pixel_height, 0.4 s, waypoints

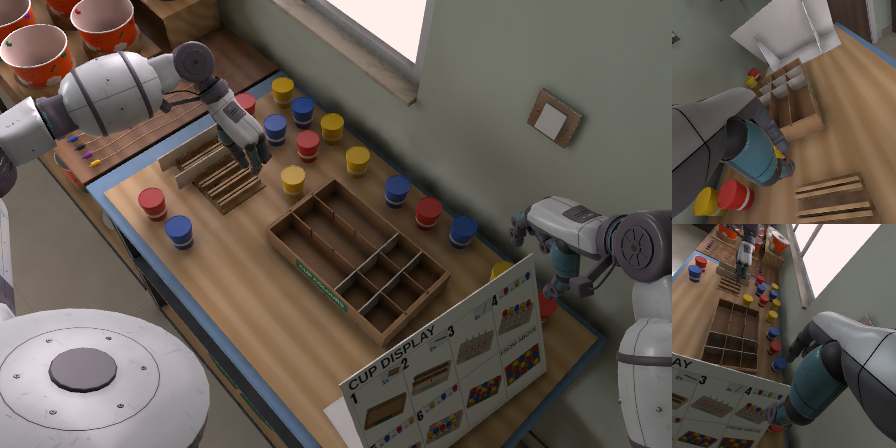R 324 780 440, 0 100 0, -37 0 93, 48, tips 22 11 153, 22 104 155, 8 55 93. L -169 1039 828, 10 99 -6, -82 11 56, 3, tips 21 -42 153, 24 -75 155, 8 -55 93. Camera 1169, 2 84 54, 100 -2 0

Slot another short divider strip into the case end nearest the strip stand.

R534261390500500500499t500500500i500500500m500500500 L211143116500501501501t500501500i499500500m500500500
